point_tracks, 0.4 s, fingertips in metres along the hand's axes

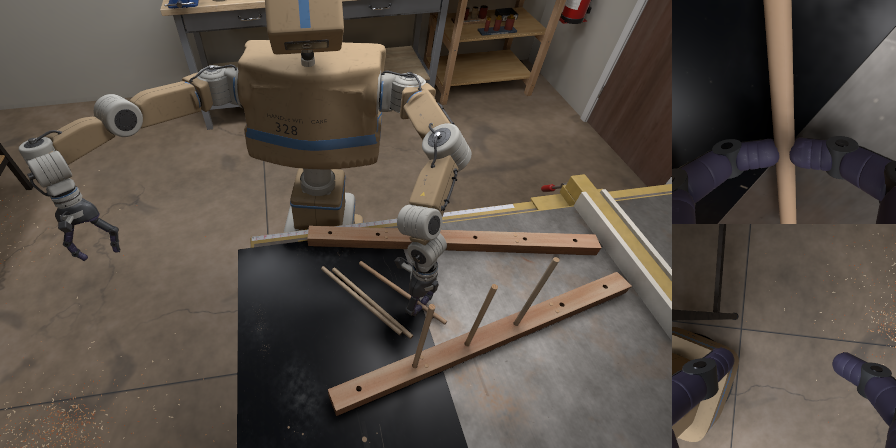R -605 70 1077, 16 82 54, -97 23 -6, 65, tips 0 -41 146, 0 41 147. L 224 220 1112, 8 71 70, 68 -55 47, 4, tips 0 11 129, 0 -10 130. Base. Camera 987, -2 -66 -75
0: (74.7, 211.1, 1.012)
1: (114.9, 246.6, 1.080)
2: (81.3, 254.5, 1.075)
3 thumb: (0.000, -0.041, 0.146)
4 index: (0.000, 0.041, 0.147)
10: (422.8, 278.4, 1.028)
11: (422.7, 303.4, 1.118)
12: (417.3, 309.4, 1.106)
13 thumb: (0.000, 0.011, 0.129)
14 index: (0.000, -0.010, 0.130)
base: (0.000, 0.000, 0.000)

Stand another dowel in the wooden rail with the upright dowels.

0: (74.8, 211.3, 1.012)
1: (115.0, 246.7, 1.080)
2: (81.2, 254.6, 1.075)
3 thumb: (0.000, -0.042, 0.146)
10: (433.4, 266.8, 1.002)
11: (430.3, 293.6, 1.092)
12: (425.8, 298.5, 1.082)
13 thumb: (0.000, -0.006, 0.117)
14 index: (0.000, 0.017, 0.109)
